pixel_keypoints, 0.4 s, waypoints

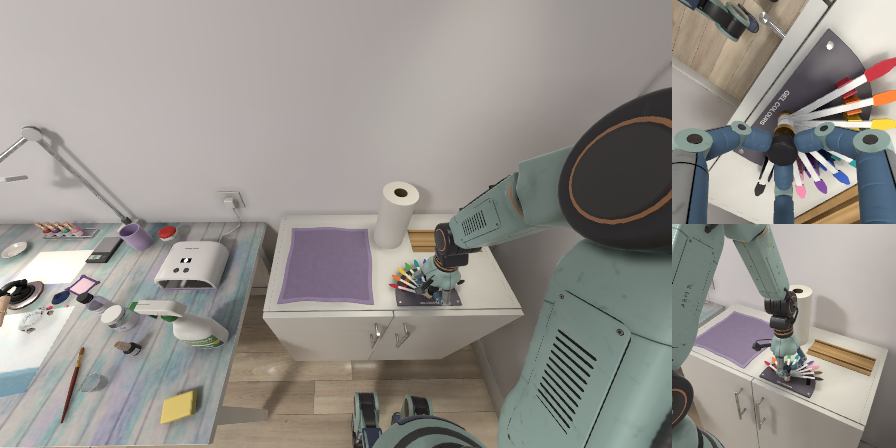R 291 196 672, 11 66 74, -14 -73 67, 22, tips 0 -20 132, 16 9 133, -16 9 132. Base. Camera 697, 0 -65 -76

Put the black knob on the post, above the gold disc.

R608567498598603510592590493t500505497i491496495m507496495 B500500500
